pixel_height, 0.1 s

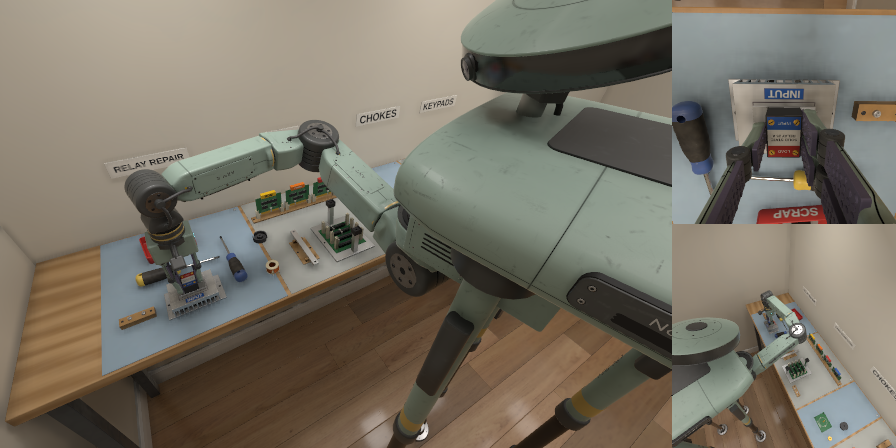R -330 567 474, -3 100 4, -86 0 -51, 31. Base. Camera 637, 2 64 77, 100 -3 0

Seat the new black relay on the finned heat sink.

R187278065499500499494 B500500500
